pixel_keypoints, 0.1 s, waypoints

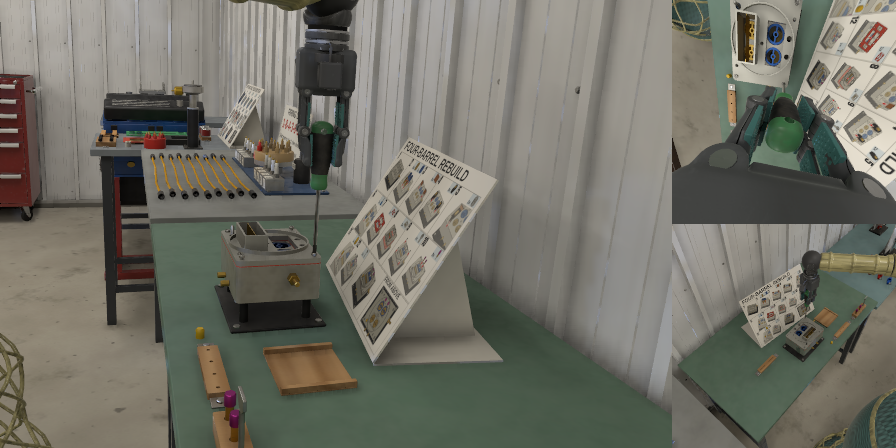R -22 -107 952, -6 97 25, 98 1 18, 31. Base. Camera 413, 6 -97 -26

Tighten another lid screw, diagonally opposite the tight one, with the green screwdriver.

R488268500477391510490393491 B500500500
